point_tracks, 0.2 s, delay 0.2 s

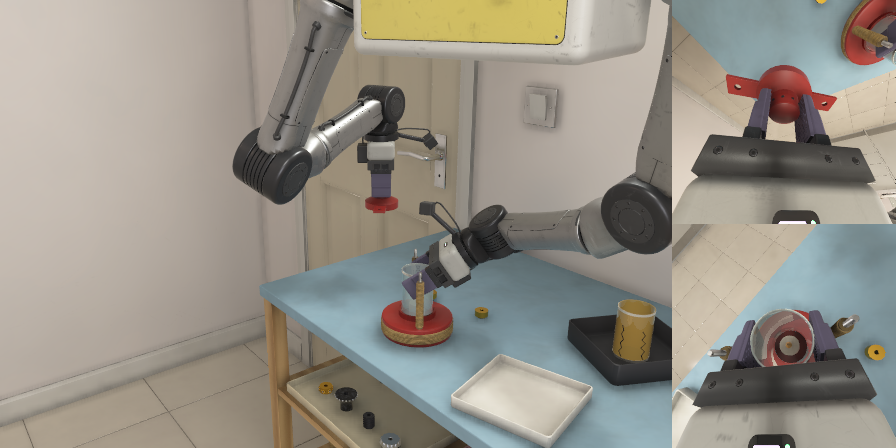R 143 103 1189, -80 52 31, 15 -33 93, 57. L 93 -73 1332, 3 94 33, -9 33 -94, 32. Base. Camera 598, -3 -94 -33
0: (469.0, 246.3, 1.152)
1: (411.9, 288.1, 1.153)
2: (413.3, 270.8, 1.225)
10: (380.2, 129.6, 1.292)
11: (380.1, 191.0, 1.307)
12: (380.7, 183.9, 1.356)
base: (0.000, 0.000, 0.000)

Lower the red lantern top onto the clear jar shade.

0: (468.9, 247.2, 1.153)
1: (411.7, 290.9, 1.147)
2: (413.4, 270.2, 1.233)
10: (380.1, 129.5, 1.292)
11: (380.0, 190.3, 1.311)
12: (380.5, 184.3, 1.353)
